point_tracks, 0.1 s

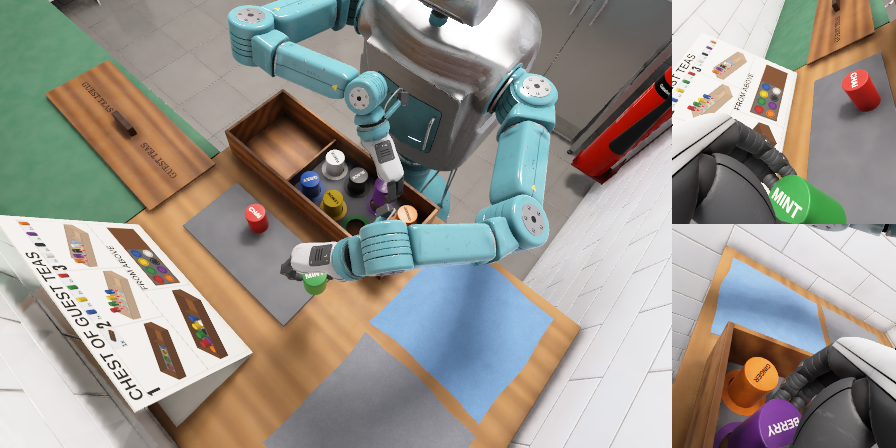R 116 -89 862, 5 39 92, 33 86 -39, 40, tips 15 18 124, 21 72 125, 4 74 125. L -40 91 705, -4 43 90, 99 13 -2, 40, tips 15 -18 124, 21 -72 126, 4 -73 125. Base. Camera 844, 3 -43 -90
0: (390.4, 154.6, 0.752)
1: (380.8, 173.5, 0.874)
2: (391.0, 195.0, 0.851)
3: (0.015, 0.018, 0.124)
4: (0.021, 0.072, 0.125)
5: (0.004, 0.074, 0.125)
10: (312.5, 247.6, 0.597)
11: (329.4, 273.9, 0.705)
12: (297.6, 269.5, 0.706)
13: (0.015, -0.018, 0.124)
14: (0.021, -0.072, 0.126)
15: (0.004, -0.073, 0.125)
base: (0.000, 0.000, 0.000)

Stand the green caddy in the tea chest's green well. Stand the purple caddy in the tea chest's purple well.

0: (389.9, 156.2, 0.755)
1: (381.6, 177.3, 0.874)
2: (389.2, 193.6, 0.857)
3: (0.017, 0.034, 0.121)
4: (0.020, 0.062, 0.123)
5: (0.005, 0.068, 0.123)
10: (312.5, 247.6, 0.597)
11: (325.4, 273.3, 0.705)
12: (301.6, 270.0, 0.706)
13: (0.016, -0.034, 0.122)
14: (0.021, -0.062, 0.124)
15: (0.004, -0.068, 0.124)
